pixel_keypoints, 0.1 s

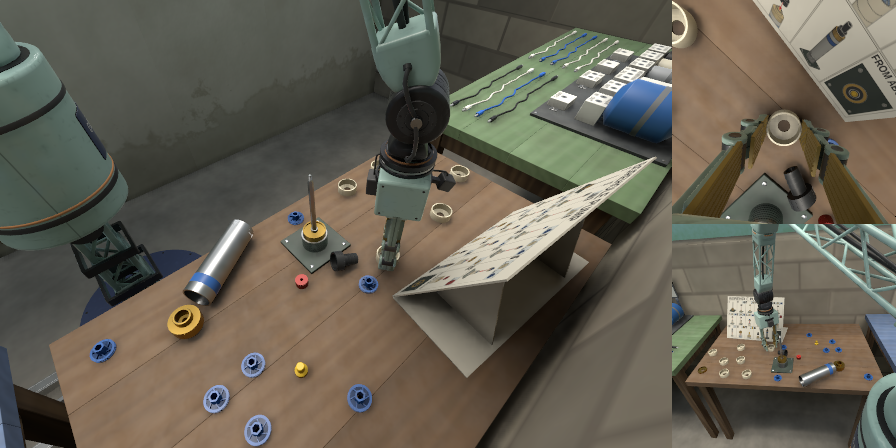R 117 59 688, 0 67 74, -21 73 -65, 51. Camera 584, 0 -67 -74

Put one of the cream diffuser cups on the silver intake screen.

R559474481553516480550549487
